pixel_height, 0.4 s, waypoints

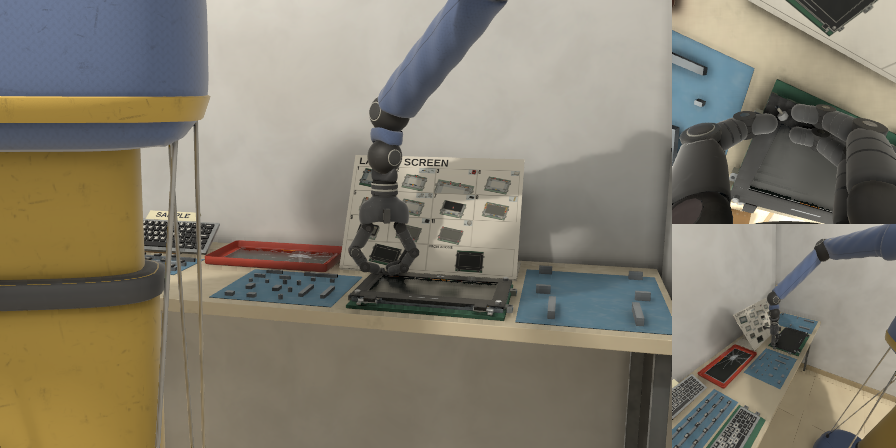R 107 428 1739, 0 100 0, 100 0 8, 15, tips 0 -19 158, 15 18 160, -15 18 160. Base. Camera 442, 0 18 98, 100 0 0

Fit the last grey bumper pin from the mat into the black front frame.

R382271016500500500501t500500501i500500501m500499500 B500500500
